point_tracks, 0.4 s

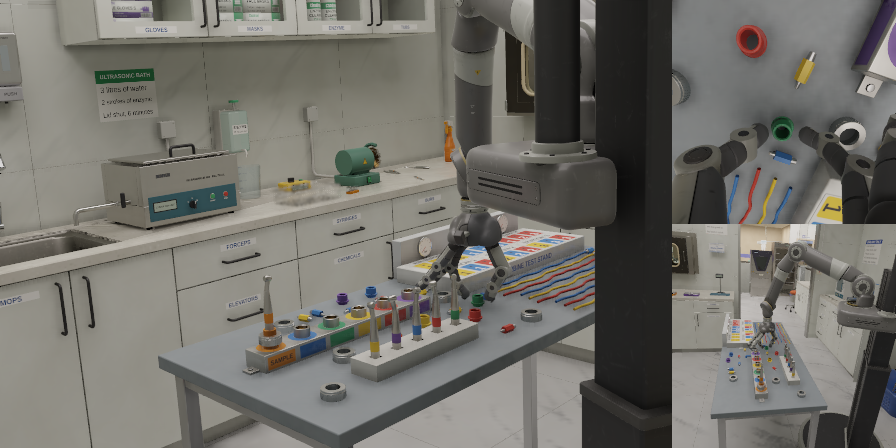R 306 144 1687, 6 98 19, -83 -6 55, 35, tips 0 -30 176, 30 119 162, 0 28 178, -30 119 162. Base. Camera 1338, -6 -98 -19
0: (474.4, 235.3, 1.665)
1: (487.7, 290.5, 1.672)
2: (464.1, 287.9, 1.702)
3: (0.000, -0.030, 0.176)
4: (0.030, 0.119, 0.162)
5: (0.000, 0.028, 0.178)
6: (-0.030, 0.119, 0.162)
base: (0.000, 0.000, 0.000)

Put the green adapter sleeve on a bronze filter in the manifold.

0: (474.6, 238.5, 1.665)
1: (481.1, 292.9, 1.681)
2: (470.7, 291.7, 1.694)
3: (0.000, -0.019, 0.174)
4: (0.030, 0.123, 0.159)
5: (0.000, 0.013, 0.175)
6: (-0.030, 0.123, 0.159)
